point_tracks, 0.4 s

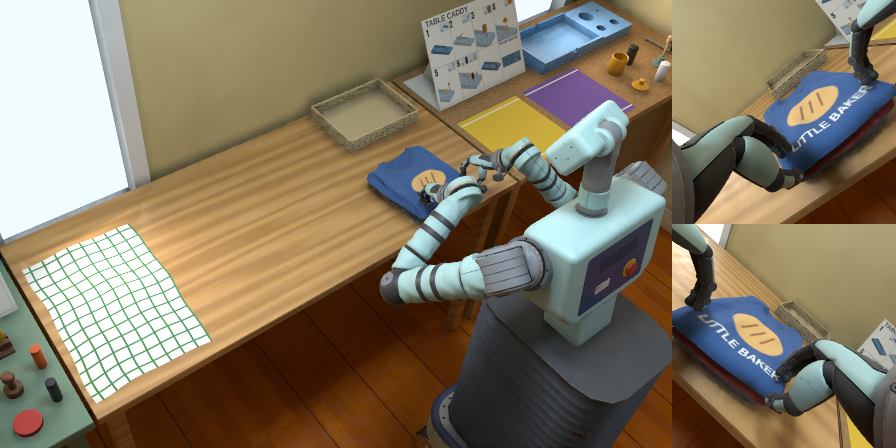R 380 -123 2061, -25 68 69, -65 -65 40, 26, tips 13 20 104, 18 58 105, 3 59 106. L 267 -51 1987, 0 54 84, 65 64 -41, 26, tips 13 -20 104, 18 -58 105, 3 -59 105. Base. Camera 1491, 6 -68 -73
0: (484.2, 148.7, 1.978)
1: (473.6, 185.1, 2.052)
2: (462.1, 175.1, 2.071)
3: (0.013, 0.020, 0.104)
4: (0.018, 0.058, 0.105)
5: (0.003, 0.059, 0.106)
10: (437.0, 178.8, 1.886)
11: (437.6, 209.9, 1.978)
12: (425.9, 199.3, 1.997)
13: (0.013, -0.020, 0.104)
14: (0.018, -0.058, 0.105)
15: (0.003, -0.059, 0.105)
base: (0.000, 0.000, 0.000)

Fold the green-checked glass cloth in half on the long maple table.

0: (484.6, 135.6, 1.962)
1: (474.0, 172.8, 2.037)
2: (462.3, 162.8, 2.055)
4: (0.018, 0.059, 0.105)
5: (0.003, 0.059, 0.105)
10: (432.2, 167.4, 1.864)
11: (432.9, 199.3, 1.956)
12: (421.1, 188.7, 1.974)
15: (0.003, -0.058, 0.105)
